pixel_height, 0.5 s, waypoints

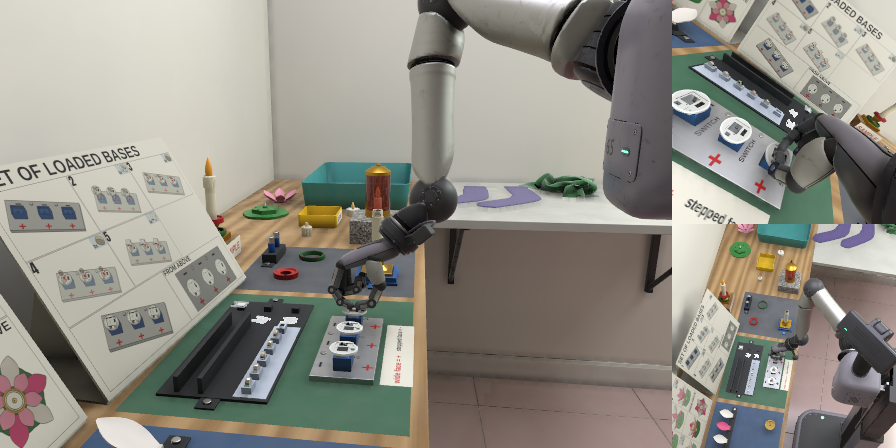R 21 320 735, -13 96 -26, -97 -6 25, 0, tips 15 30 90, 16 44 92, 6 37 54, -8 35 48. Base. Camera 353, 0 25 97, 100 1 0

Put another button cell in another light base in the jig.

R352310032500500500505t500496500i499508500m500499505r500499504 B500500500
